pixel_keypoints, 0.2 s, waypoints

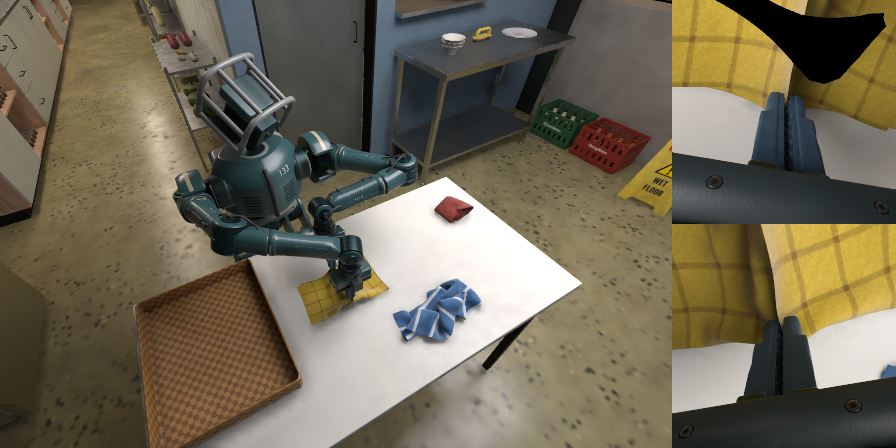R 43 210 960, 3 69 72, 89 -35 30, 2. L -13 129 1040, 16 82 55, -89 36 -28, 3. Base. Camera 1700, -4 -69 -72

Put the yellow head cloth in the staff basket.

R512552458508593460517586464 L488497464492545467496542465 B500500500
